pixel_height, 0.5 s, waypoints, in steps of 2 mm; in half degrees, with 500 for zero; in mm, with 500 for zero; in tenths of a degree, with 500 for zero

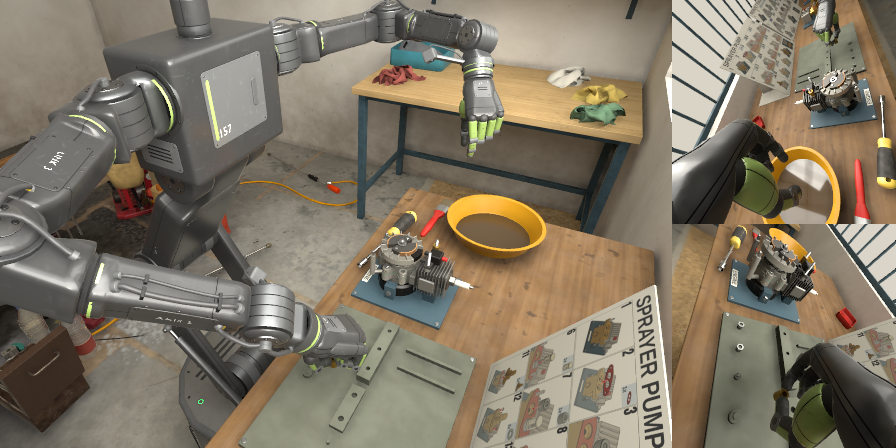R -13 602 425, -1 100 0, 86 1 51, 2, tips 18 34 106, 18 57 108, 7 44 63, -10 42 56, -22 41 51. L 279 428 851, 0 100 1, -1 -1 100, 19, tips 15 -23 124, 15 -71 126, 6 -43 74, -10 -40 66, -21 -39 60. Base. Camera 1476, -1 60 80, 100 2 0

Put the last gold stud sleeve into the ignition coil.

R335365436500500500498t501504498i501496498m500500500r500500500l501499501 L467145524500500500501t499500500i500500500m500500500l501500499 B511483513
